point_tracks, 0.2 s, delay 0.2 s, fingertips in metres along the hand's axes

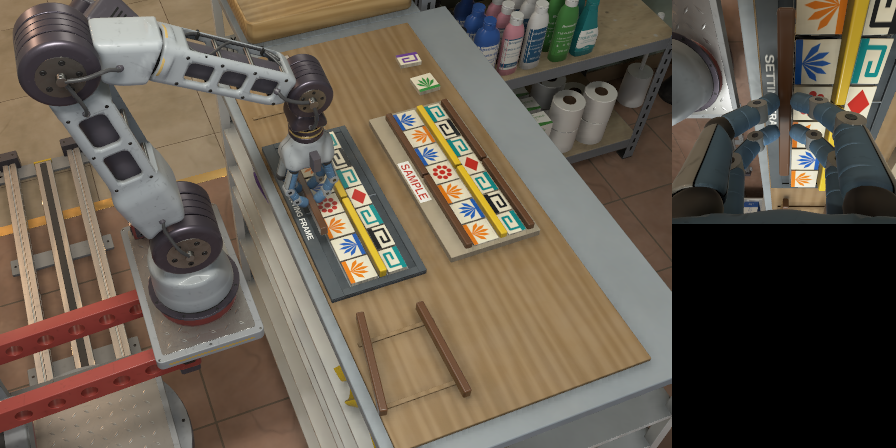R -53 -60 1467, -1 64 77, 93 -28 25, 9, tips 19 -11 147, 18 14 147, -18 13 147, -18 -12 146. Base. Camera 1165, 0 -64 -77
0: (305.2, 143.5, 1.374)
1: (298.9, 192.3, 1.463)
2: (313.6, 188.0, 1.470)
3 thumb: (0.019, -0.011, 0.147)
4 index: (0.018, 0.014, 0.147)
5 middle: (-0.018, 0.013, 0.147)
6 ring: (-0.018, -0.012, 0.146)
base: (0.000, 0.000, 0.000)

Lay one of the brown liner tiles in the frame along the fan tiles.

0: (323.8, 180.1, 1.327)
1: (319.0, 228.1, 1.416)
2: (329.5, 224.7, 1.421)
3 thumb: (0.018, -0.001, 0.143)
4 index: (0.018, -0.001, 0.141)
5 middle: (-0.018, -0.001, 0.141)
6 ring: (-0.018, 0.001, 0.141)
